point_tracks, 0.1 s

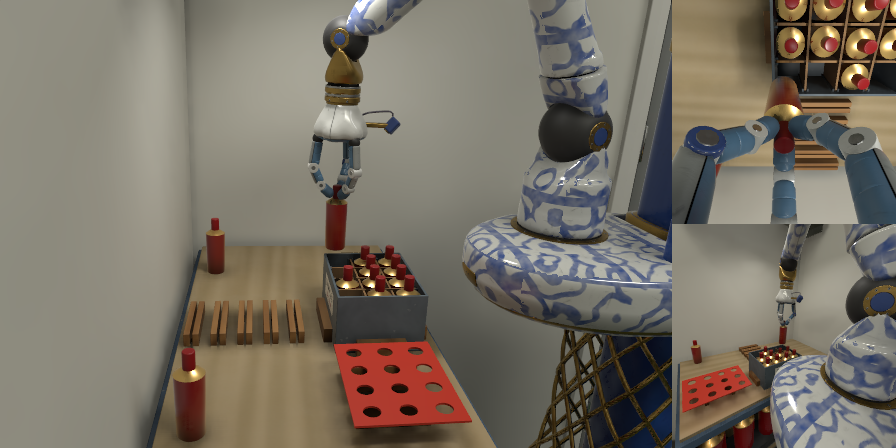R 3 -60 1005, -5 95 30, -38 26 -89, 10, tips 0 -13 146, 11 6 146, -12 7 146. Base. Camera 485, 4 -95 -31
0: (340.2, 119.7, 0.968)
1: (339.7, 186.8, 1.018)
2: (333.2, 190.4, 0.991)
3: (0.000, -0.013, 0.146)
4: (0.011, 0.006, 0.146)
5: (-0.012, 0.007, 0.146)
base: (0.000, 0.000, 0.000)

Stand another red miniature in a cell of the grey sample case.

0: (345.1, 123.2, 0.961)
1: (344.0, 191.3, 1.006)
2: (339.7, 193.8, 0.988)
3: (0.000, -0.001, 0.139)
4: (-0.004, -0.002, 0.137)
5: (0.004, -0.003, 0.137)
